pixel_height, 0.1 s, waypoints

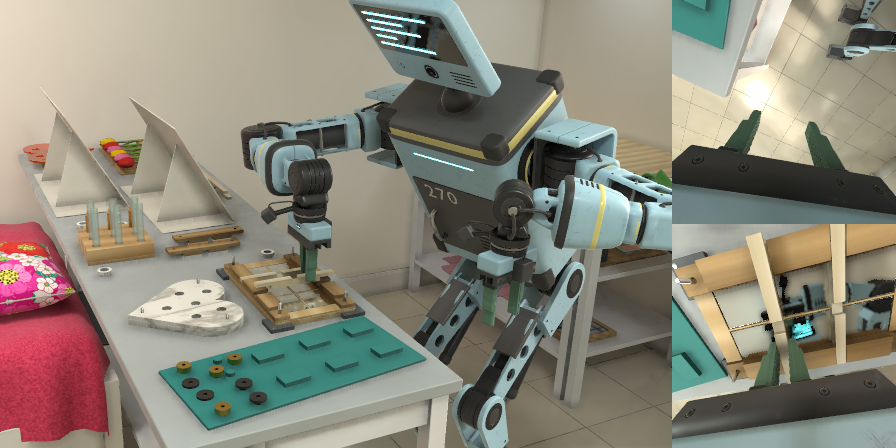R -38 671 1555, 0 100 0, -46 0 89, 13. L 317 640 1328, 0 100 0, 75 0 66, 62. Base. Camera 727, 1 34 94, 100 -3 0

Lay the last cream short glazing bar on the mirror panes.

R307276049500501500487 L500312087498500500499 B500500500
